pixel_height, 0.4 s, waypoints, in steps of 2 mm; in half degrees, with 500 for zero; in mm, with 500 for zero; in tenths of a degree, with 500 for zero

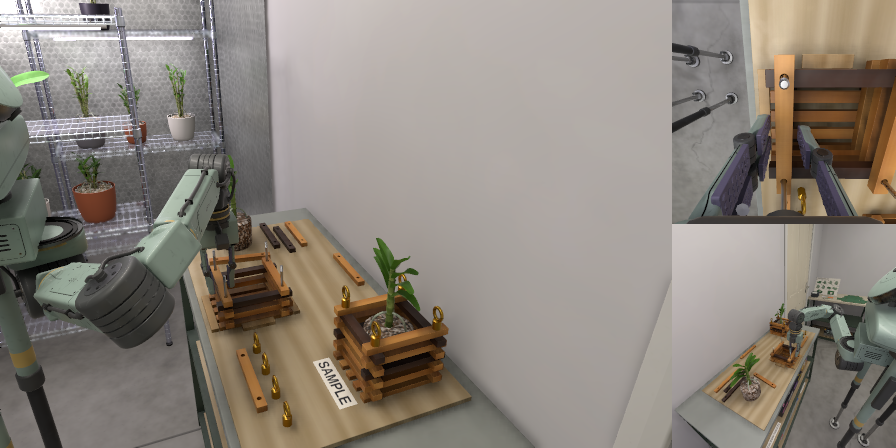R -240 540 897, 0 100 0, 92 0 39, 30. Base. Camera 1454, 1 41 91, 100 -2 0

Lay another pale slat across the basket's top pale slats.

R219273464500501500500 B500500500
